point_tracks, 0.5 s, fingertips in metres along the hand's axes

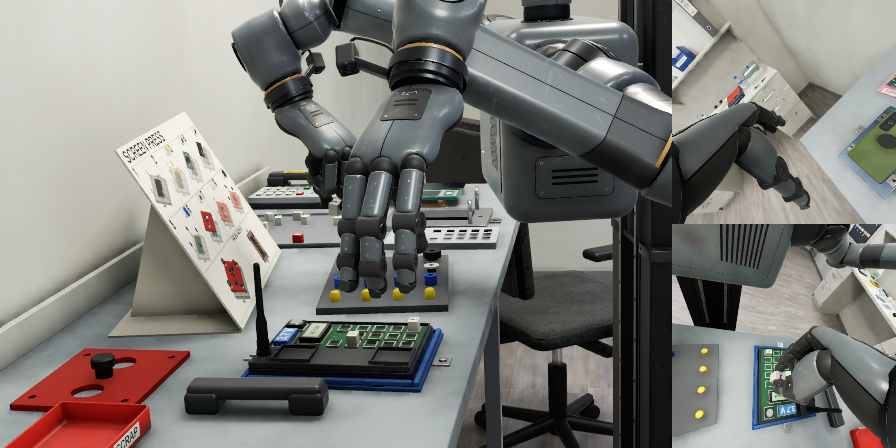R -2 -31 1328, 2 91 41, 71 27 -64, 1, tips 17 33 124, 24 57 125, 6 44 70, -13 40 62. L 45 26 810, 8 98 20, 41 -22 88, 96, tips 17 13 122, 29 -106 123, 6 -107 125, -18 -107 121. Base. Camera 460, -6 -97 -23
0: (331.4, 111.7, 1.278)
1: (328.0, 197.5, 1.335)
2: (339.7, 201.7, 1.321)
3 thumb: (0.017, 0.033, 0.124)
4 index: (0.024, 0.057, 0.125)
5 middle: (0.006, 0.044, 0.070)
6 ring: (-0.013, 0.040, 0.062)
10: (380.3, 104.6, 0.786)
11: (415.8, 238.1, 0.861)
12: (362.6, 274.2, 0.759)
13 thumb: (0.017, 0.013, 0.122)
14 index: (0.029, -0.106, 0.123)
15 middle: (0.006, -0.107, 0.125)
16 ring: (-0.018, -0.107, 0.121)
base: (0.000, 0.000, 0.000)

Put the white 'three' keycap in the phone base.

0: (359.2, 158.0, 1.249)
1: (350.1, 244.4, 1.303)
2: (363.4, 248.2, 1.293)
3 thumb: (0.018, 0.036, 0.123)
4 index: (0.024, 0.054, 0.124)
6 ring: (-0.013, 0.041, 0.062)
10: (380.5, 104.0, 0.786)
11: (415.9, 237.6, 0.862)
12: (362.7, 273.6, 0.759)
